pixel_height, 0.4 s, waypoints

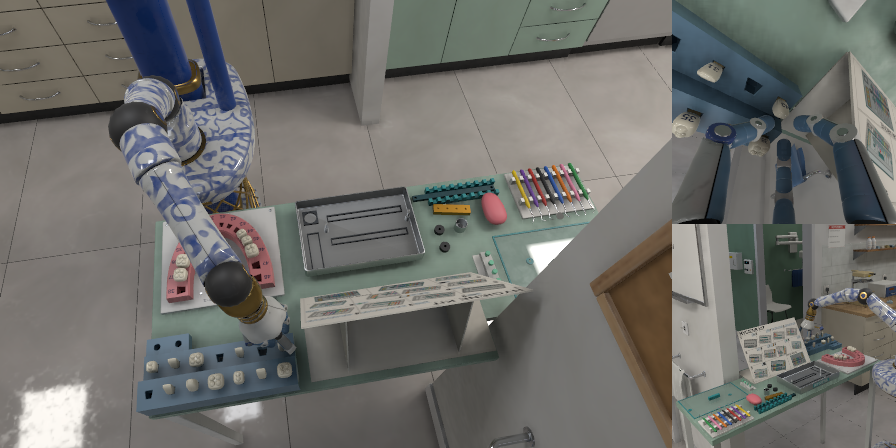R -113 930 257, 24 97 -9, 94 -20 28, 26, tips 0 -21 146, 18 11 146, -18 10 146. Base. Camera 1030, 0 87 50, 100 0 0

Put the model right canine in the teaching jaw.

R281342066500500500499t500501500i500500500m500500500 B500500500
